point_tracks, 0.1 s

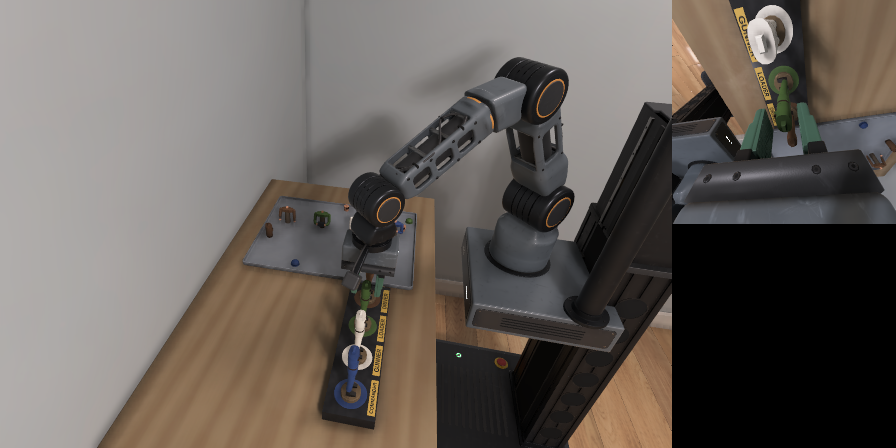R 58 113 778, -4 81 58, -98 -14 14, 33. Base. Camera 683, 3 -81 -58
0: (371.5, 232.0, 0.709)
1: (379.8, 285.1, 0.775)
2: (352.1, 280.6, 0.782)
base: (0.000, 0.000, 0.000)

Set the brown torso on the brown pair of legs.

0: (370.9, 218.2, 0.695)
1: (379.4, 273.3, 0.762)
2: (351.3, 269.0, 0.768)
base: (0.000, 0.000, -0.001)
